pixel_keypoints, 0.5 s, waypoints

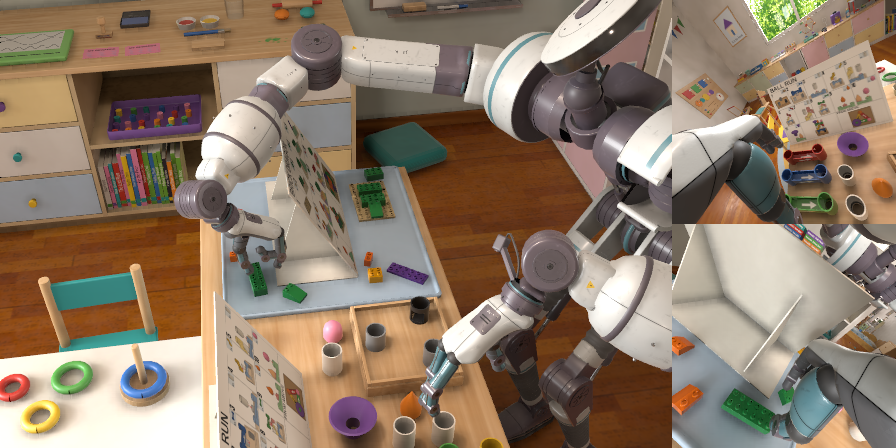R -164 91 1746, 3 79 61, 96 -19 21, 27, tips 21 25 154, 22 90 155, 9 54 93. L 207 253 1243, 1 78 63, 86 -33 40, 119, tips 22 14 152, 30 -130 154, 6 -130 154. Camera 1255, -2 -78 -63

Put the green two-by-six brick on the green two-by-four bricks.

R415503520408565520431559521t500500500i499500500m500500500 L634656500660707500592761500
